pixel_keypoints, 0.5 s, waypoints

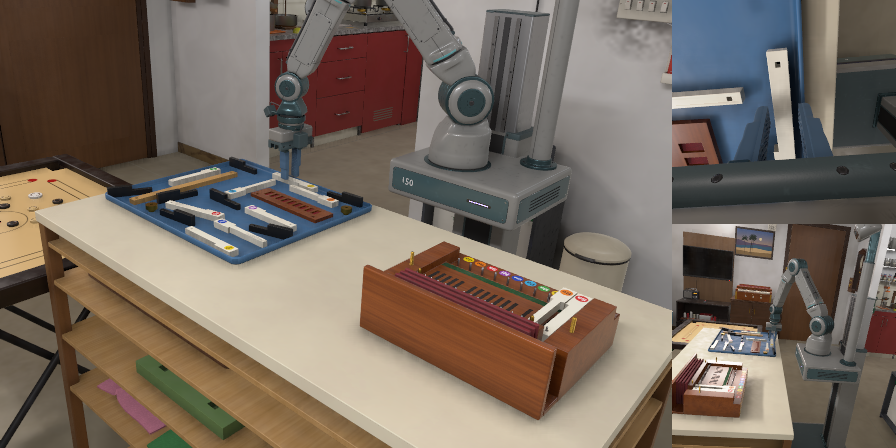R -118 -131 1610, -5 92 39, 67 -26 70, 26. Base. Camera 551, 4 -92 -39

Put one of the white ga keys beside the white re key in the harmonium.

R454358501451426507456425496 B500500500
